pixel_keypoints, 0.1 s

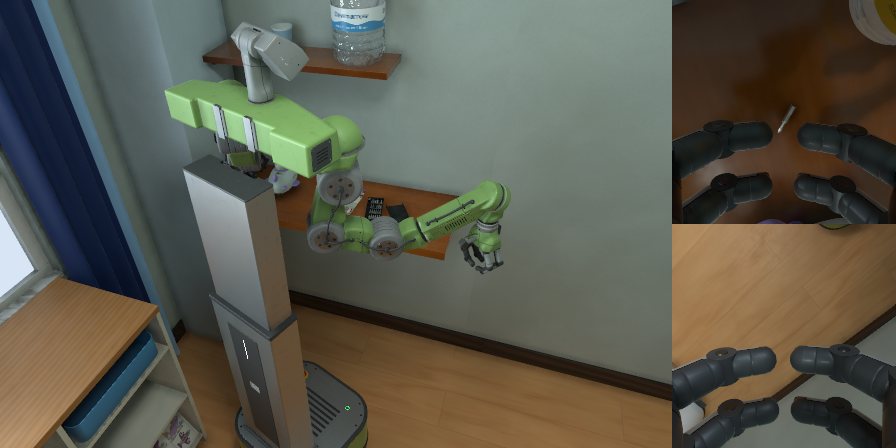R 427 126 1463, 5 79 61, -49 -51 70, 8, tips 18 -12 130, 18 12 130, -18 12 131, -18 -11 131. L -356 -229 2187, 4 78 62, 61 -51 61, 14, tips 18 15 130, 18 -15 131, -18 -15 131, -18 15 131. Base. Camera 2093, -4 -79 -61

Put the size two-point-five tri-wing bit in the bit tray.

R647515500644565502639559498t500501500i500500500m500500500r500500500 L416387500422422498418424502t500500500i500500500m500500500r500500500 B500500500
